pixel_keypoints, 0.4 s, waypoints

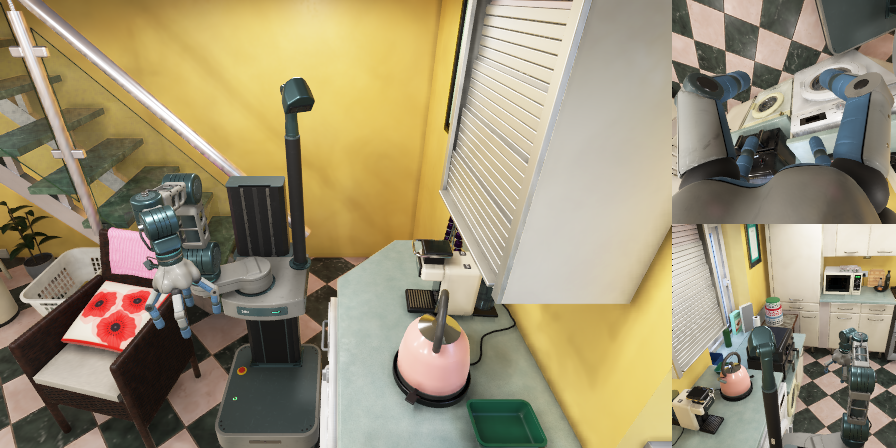R -384 237 980, 11 92 37, 95 -21 23, 120, tips 0 -68 157, 71 0 158, 0 71 158, -71 0 158. Camera 1862, 0 -86 -52

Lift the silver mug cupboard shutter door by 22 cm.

R357580467352660446394632461t500518500i481500500m500481500r519500500
